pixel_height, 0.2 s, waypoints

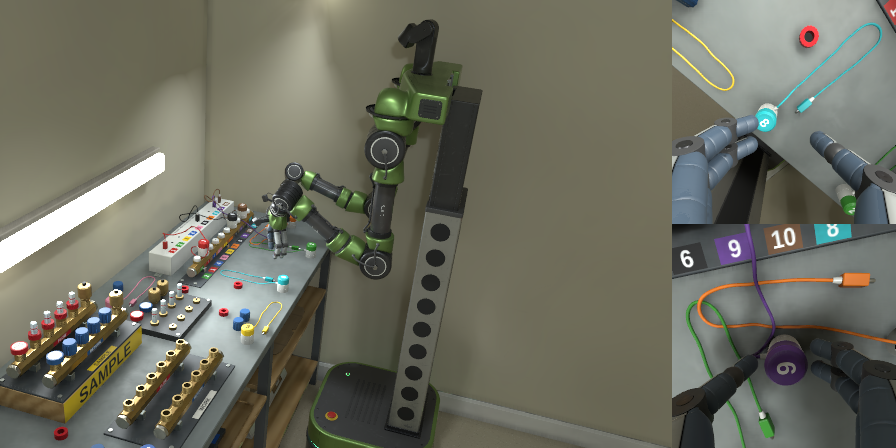R -121 1077 2245, -11 99 9, 35 -4 93, 50, tips 0 -34 146, 12 33 147, -12 33 147. L -101 976 1887, 0 100 0, -44 0 90, 49, tips 0 34 145, 12 -32 146, -12 -33 146. Base. Camera 1119, 4 41 91, 99 -10 0

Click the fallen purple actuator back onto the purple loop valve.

R275229043491492487501t500500500i500501499m500501500 L274249143499501500501t500500500i500500500m500500500 B500500500
